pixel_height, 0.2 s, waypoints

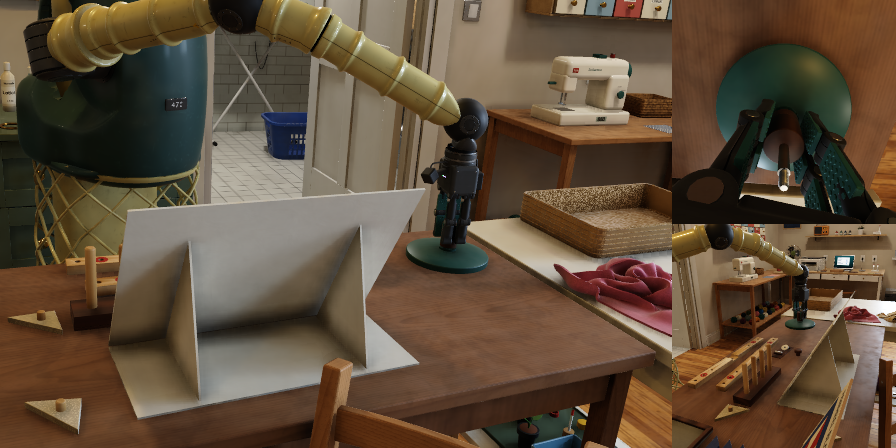R 274 510 1443, 0 100 0, -23 0 97, 31. Camera 567, 3 33 94, 100 -8 0

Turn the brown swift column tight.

R449231057500500500514
